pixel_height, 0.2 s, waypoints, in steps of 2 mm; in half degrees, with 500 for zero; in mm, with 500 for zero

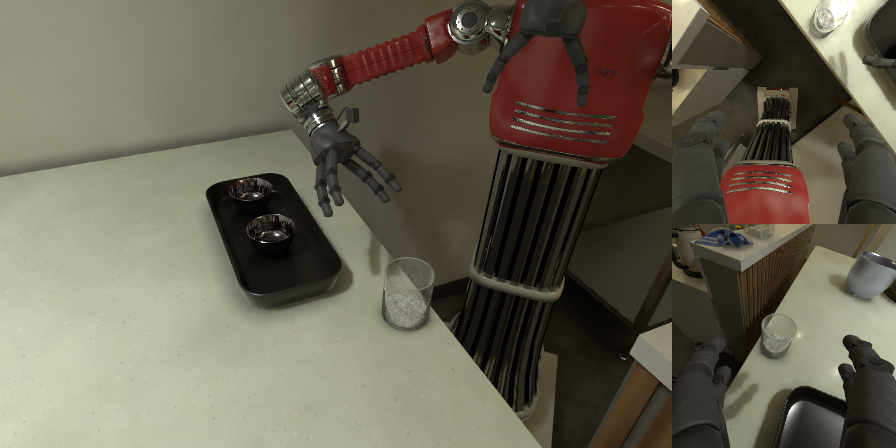R 52 485 761, 47 53 -71, -73 -22 -65, 126, tips 18 -74 147, 18 74 147, -18 74 147, -18 -74 147. L 336 302 818, 0 100 0, -92 0 38, 126, tips 18 74 147, 18 -74 147, -18 -74 147, -18 74 147. Camera 1652, 1 58 81, 100 -1 0

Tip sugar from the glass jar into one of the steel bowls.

R374205583501507484500t500500500i500500500m500500500r500500500 L534087675
